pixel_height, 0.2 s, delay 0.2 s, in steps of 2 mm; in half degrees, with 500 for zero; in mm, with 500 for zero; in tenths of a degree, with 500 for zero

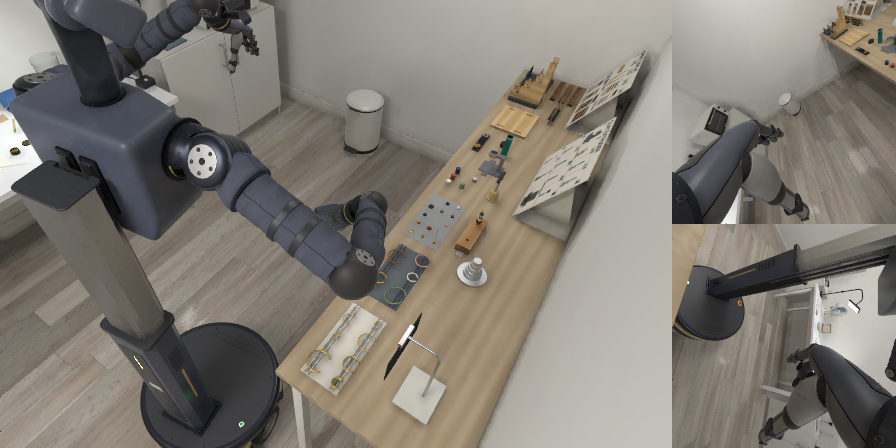R -5 931 820, -10 79 60, -95 9 -28, 72, tips 15 -12 123, 15 105 124, 6 44 75, -10 40 67, -21 39 60. L -248 623 1187, 0 100 0, -43 0 -90, 96, tips 15 12 123, 21 -106 124, 4 -106 125, -13 -107 122, -28 -104 102. Base. Camera 1945, 2 74 67, 100 -3 0

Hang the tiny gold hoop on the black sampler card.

R328276473461480487499t500500500i500500501m500500500r500500500l500500500 L243059661 B500500500
